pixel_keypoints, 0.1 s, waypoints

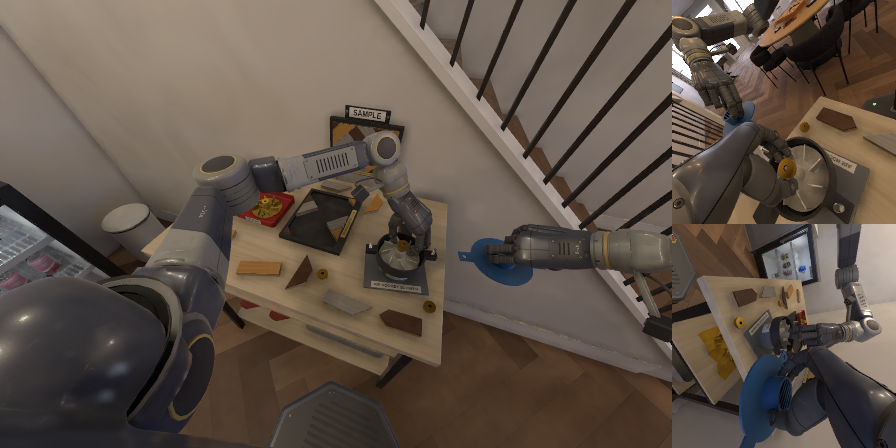R 369 69 483, 8 14 99, -99 -9 9, 45, tips 15 15 124, 23 75 125, 6 75 126, -10 43 56, -22 42 51. L 165 51 552, 0 68 73, -77 -47 44, 30, tips 14 -24 125, 24 -69 125, 6 -68 125, -10 -42 56, -22 -42 51. Base. Head 20 47. Camera 558, 0 -68 -73

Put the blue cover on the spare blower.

R719545500682547501657544498t501523496i499489498m501489497r500500500l501499501 L578475502556526490576532513t500501500i500501500m500500500r499500500l501501501 B500501501 E495500
